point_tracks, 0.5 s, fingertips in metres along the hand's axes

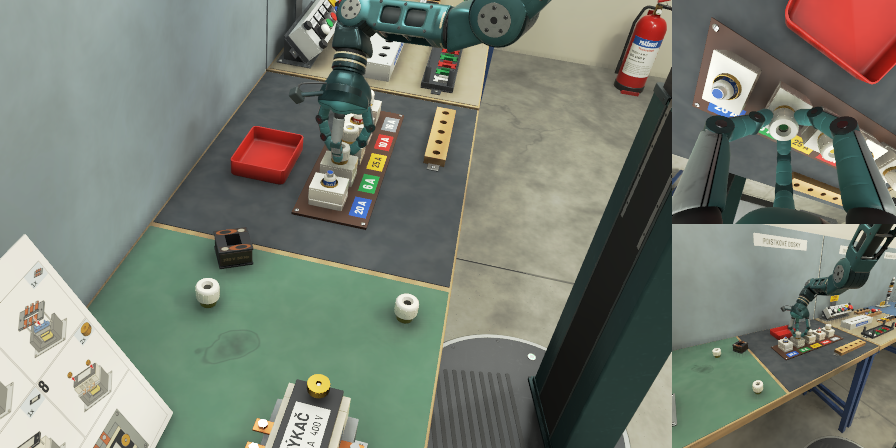R 9 -143 1262, -7 78 62, 23 -60 77, 29, tips 0 -23 152, 19 11 152, -20 11 152. Base. Camera 749, 8 -78 -62
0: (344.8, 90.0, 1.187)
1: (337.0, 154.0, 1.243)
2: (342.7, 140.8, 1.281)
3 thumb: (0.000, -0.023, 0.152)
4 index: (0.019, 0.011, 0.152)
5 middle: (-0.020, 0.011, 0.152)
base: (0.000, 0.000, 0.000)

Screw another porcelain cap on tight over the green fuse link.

0: (345.9, 90.6, 1.187)
1: (331.8, 148.3, 1.258)
2: (349.2, 147.1, 1.266)
3 thumb: (0.000, -0.011, 0.147)
4 index: (0.003, 0.002, 0.144)
5 middle: (-0.004, 0.002, 0.144)
base: (0.000, 0.000, 0.001)
